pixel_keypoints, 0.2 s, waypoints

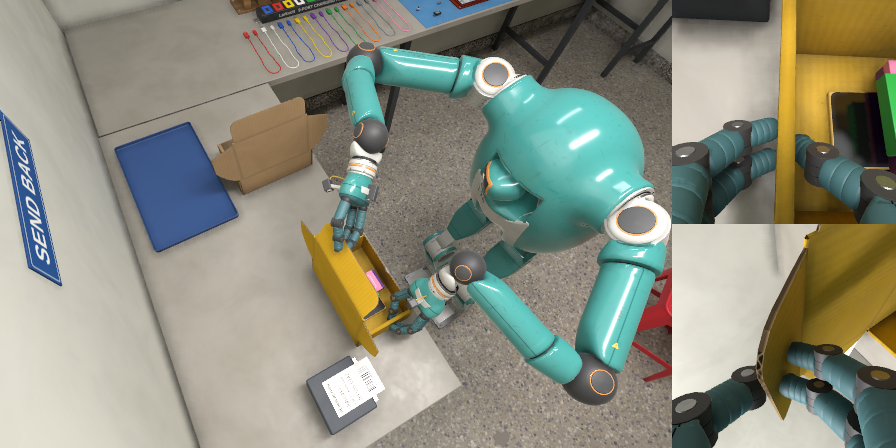R 11 42 777, -27 96 -7, 44 19 88, 0, tips 0 -9 145, 12 9 146, -12 3 144. L 142 233 917, -55 61 57, -47 -79 39, 4, tips 0 11 145, 12 -10 146, -12 -10 146. Base. Camera 956, 5 -48 -88

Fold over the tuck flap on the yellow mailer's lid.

R523456531502533518505536518t500519490i500483492m500493496 L592605499556638498559647501t500482491i500514494m500512494 B500500500
